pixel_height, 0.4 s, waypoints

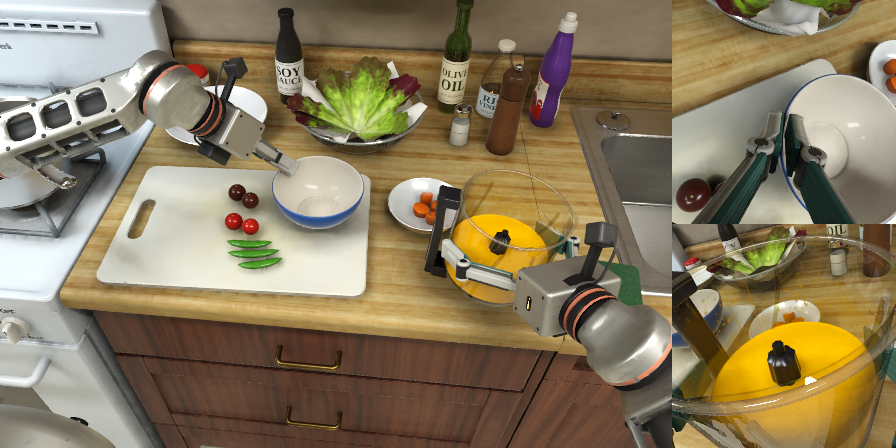R 214 560 519, -31 31 90, 95 8 30, 136. L -90 584 714, 53 77 36, 71 -17 -68, 5. Camera 669, -1 71 70, 100 1 0

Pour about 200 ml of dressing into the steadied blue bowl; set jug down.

R493236112500500500484 L287167083500501501495
